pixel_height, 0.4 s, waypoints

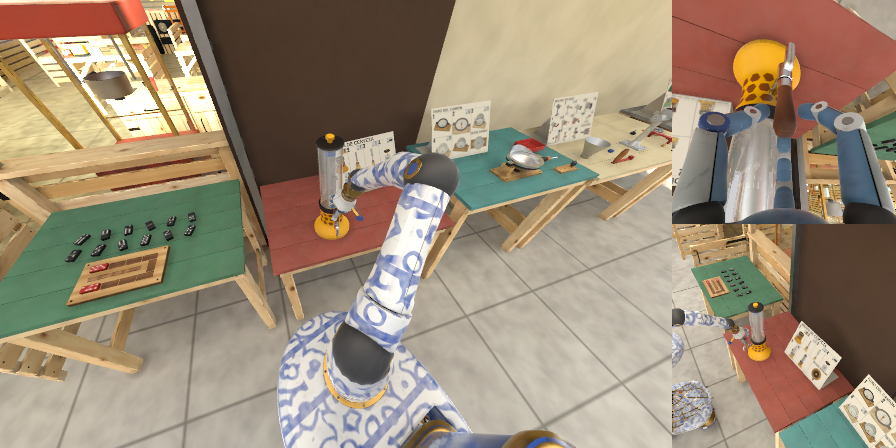R 3 668 674, -29 90 34, -95 -22 -21, 38, tips 0 -27 146, 23 13 147, -23 13 147. Base. Camera 874, 0 74 67, 100 0 0

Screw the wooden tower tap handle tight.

R336210207500401503501t500500500i500500500m500500500 B500500500
